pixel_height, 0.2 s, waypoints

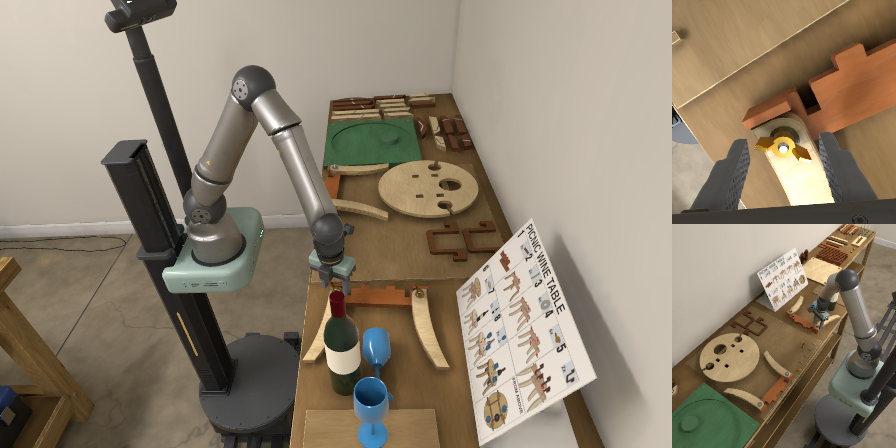R -68 868 825, 1 100 10, 88 3 -46, 53. Base. Camera 929, -5 62 78, 100 8 0

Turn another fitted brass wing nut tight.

R335285063500443495500 B500500500
